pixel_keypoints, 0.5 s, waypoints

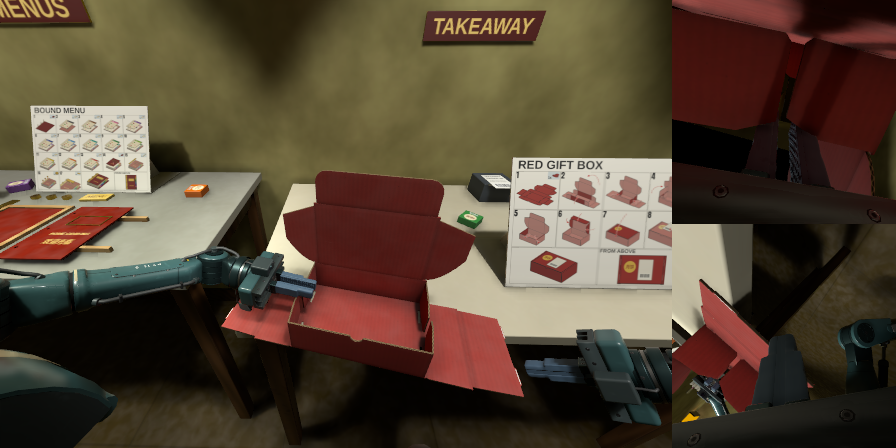R 344 250 426, -65 33 68, 32 94 -15, 0. L -55 129 495, 97 19 -12, 21 -56 80, 11. Base. Head 17 34. Camera 454, 0 -83 -56

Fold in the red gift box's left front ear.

R784730535685711528689729528 L416577498473590494470605503 B500500500
